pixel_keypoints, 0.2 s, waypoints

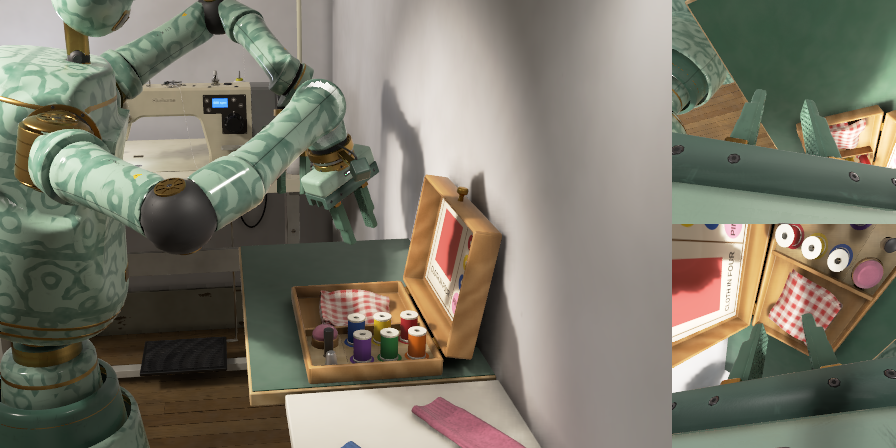R 36 6 1306, 31 82 48, -70 54 -47, 38. L -84 -71 1628, 1 99 14, 92 5 -39, 38. Base. Camera 619, 0 -94 -33

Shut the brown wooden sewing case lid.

R500396503539480500517510496 L454345511465438516441433517
